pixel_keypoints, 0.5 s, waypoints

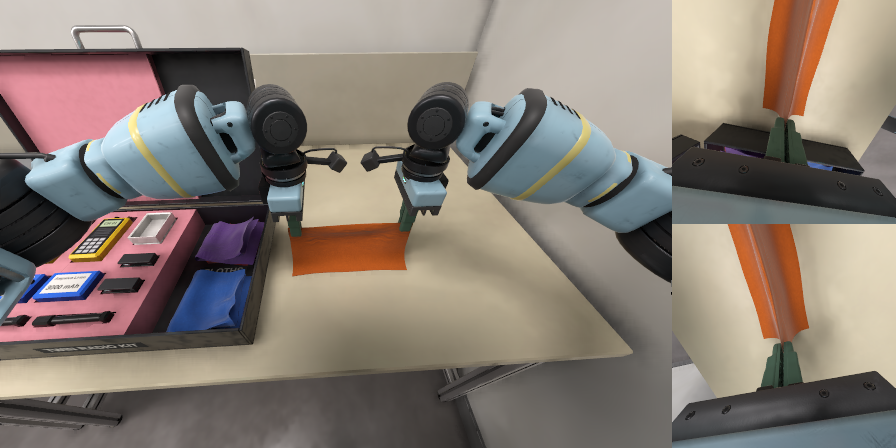R 139 -1 453, 0 70 71, -5 -71 70, 2. L -79 9 443, 0 70 71, 6 71 -70, 2. Base. Head 0 45. Camera 419, 0 -71 -71

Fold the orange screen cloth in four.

R591409416574498435572489428 L446414412456504433457495425 B500500500
